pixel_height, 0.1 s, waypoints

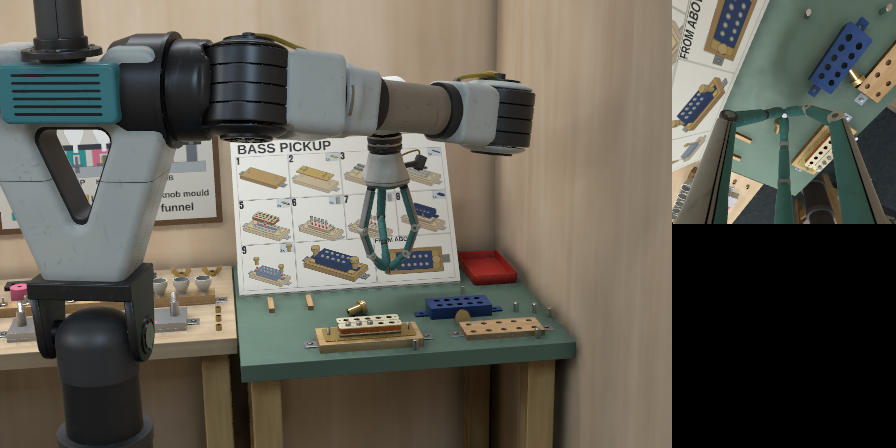R 76 568 1751, 1 100 1, 14 1 -99, 4, tips 0 -7 199, 7 5 199, -8 5 199. Base. Camera 653, -1 27 96, 100 3 0

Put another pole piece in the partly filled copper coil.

R378285085499466500501t500513495i483490492m516491493 B500500500
